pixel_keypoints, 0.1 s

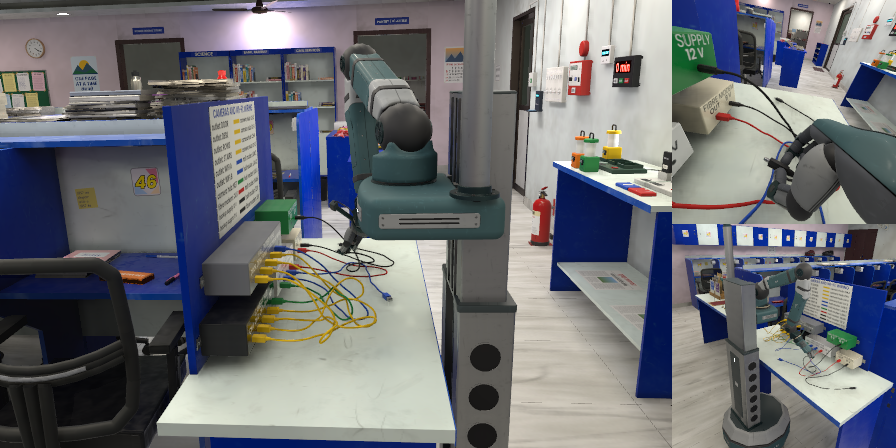R 22 90 1606, -46 83 33, 36 -16 92, 2, tips 19 34 106, 19 57 108, 7 45 63. Base. Camera 546, -3 -97 -24

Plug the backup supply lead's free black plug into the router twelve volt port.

R524495502503547504505545499t501505498i501495497m500500500 B500500500
